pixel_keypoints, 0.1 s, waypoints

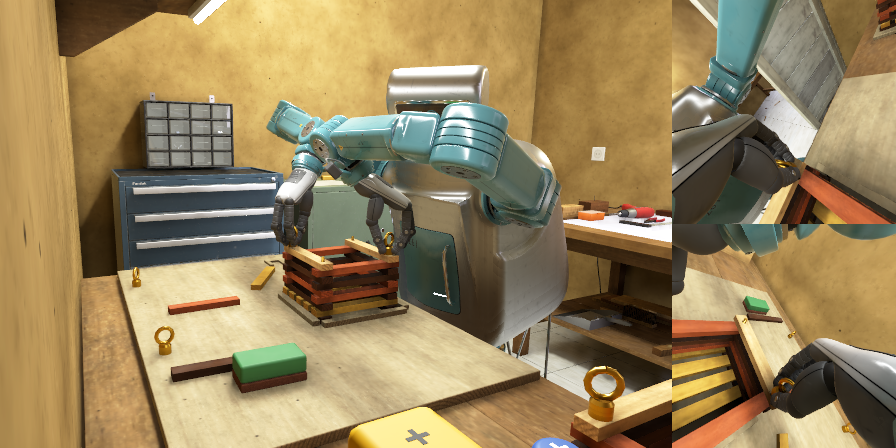R -82 29 971, -1 98 17, -55 14 -83, 8, tips 13 35 124, 21 57 124, 4 59 126. L 98 42 913, -1 98 17, -100 -1 -1, 8, tips 18 -35 124, 21 -58 125, 5 -58 124. Base. Camera 338, 1 -98 -18

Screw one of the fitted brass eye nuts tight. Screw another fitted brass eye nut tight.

R457427501460517497455520504t507515495i499494498m501492497 L554435501546531501557532501t496483494i499511495m500503499 B500500500
